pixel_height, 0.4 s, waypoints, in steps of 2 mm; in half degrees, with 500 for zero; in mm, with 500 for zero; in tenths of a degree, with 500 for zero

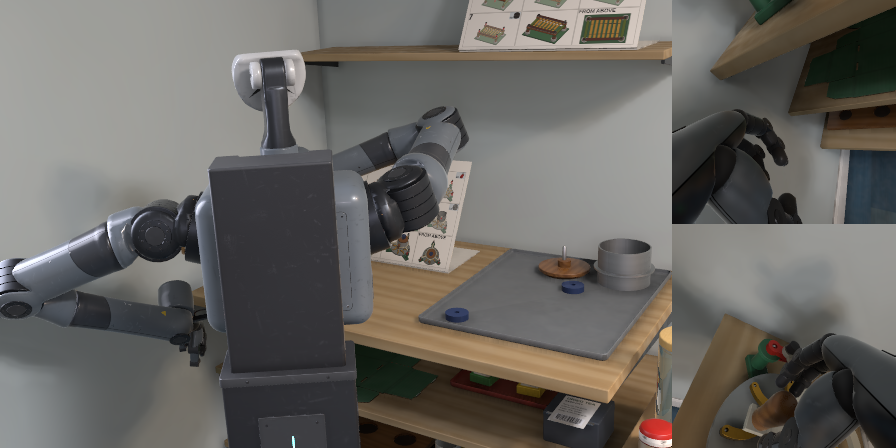R -186 580 1838, 1 100 -3, -59 3 80, 49, tips 17 13 124, 26 79 125, 6 79 125, -13 40 64. L -376 807 1675, 0 100 0, 10 0 -100, 16, tips 18 -24 107, 26 -69 109, 6 -44 75, -13 -40 67. Base. Camera 1530, -2 29 96, 100 7 0

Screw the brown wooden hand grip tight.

R274239476501426502499t500501500i500500500m500500500r500501502 L196359361500500500501t500500500i500501500m500500499r500500500 B500500501
